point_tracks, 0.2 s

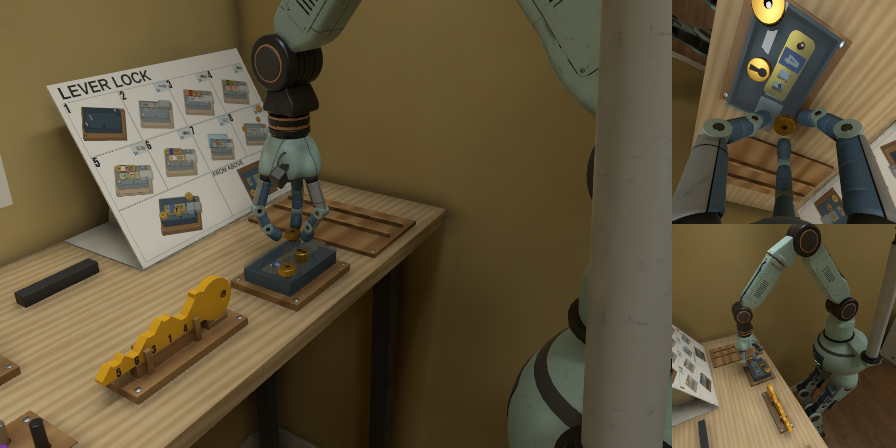R -66 7 903, 0 91 42, -81 -24 53, 35, tips 0 -26 147, 22 13 147, -22 13 147. Base. Camera 442, 0 -91 -42
0: (289.3, 152.1, 0.853)
1: (306.0, 231.8, 0.888)
2: (278.1, 222.8, 0.918)
3: (0.000, -0.026, 0.147)
4: (0.022, 0.013, 0.147)
5: (-0.022, 0.013, 0.147)
base: (0.000, 0.000, 0.000)

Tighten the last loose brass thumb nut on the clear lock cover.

0: (289.8, 152.7, 0.854)
1: (309.6, 228.9, 0.900)
2: (274.1, 226.8, 0.907)
5: (-0.023, 0.013, 0.147)
